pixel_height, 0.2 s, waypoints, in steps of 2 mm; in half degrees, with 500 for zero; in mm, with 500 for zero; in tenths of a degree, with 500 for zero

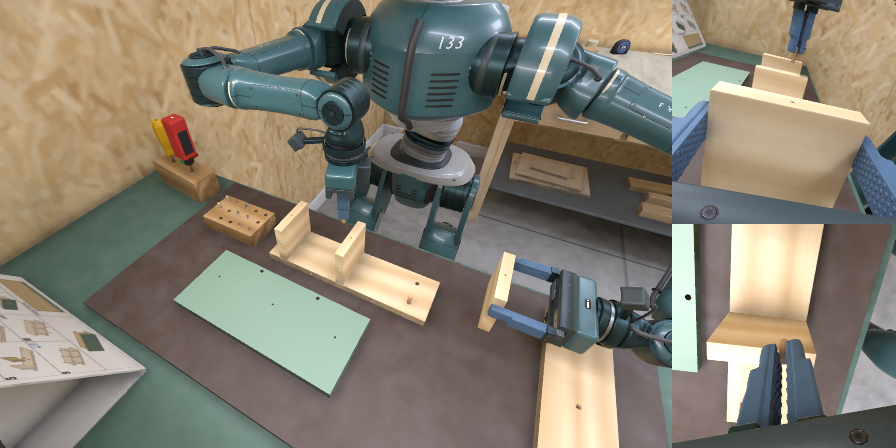R 7 412 462, 0 100 1, 15 -1 99, 6. L 260 437 304, -88 1 48, 48 0 88, 100. Base. Camera 1429, -1 70 72, 100 2 0

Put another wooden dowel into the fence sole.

R373219509499493499494 L502285496500500500486 B500500500
